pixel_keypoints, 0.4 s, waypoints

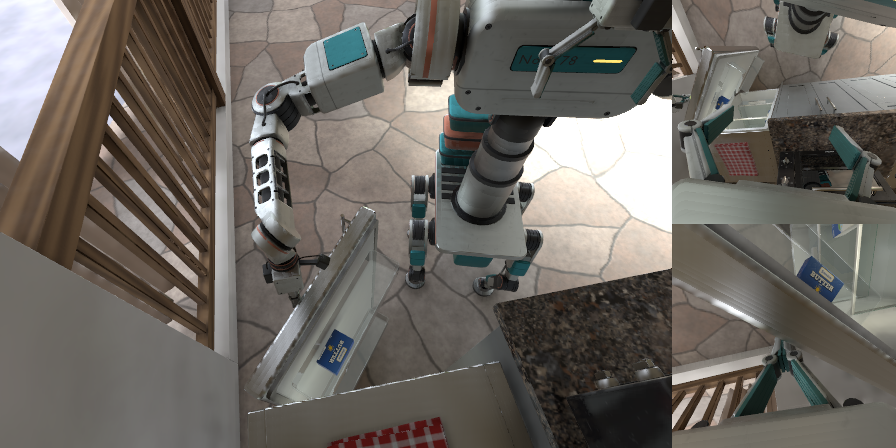R -102 197 898, 7 66 75, 22 72 -66, 0. L 411 -208 577, 2 63 78, 99 11 -11, 144. Camera 1663, -7 -52 -85

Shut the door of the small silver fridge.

R482618448493645456495661449 L793193499
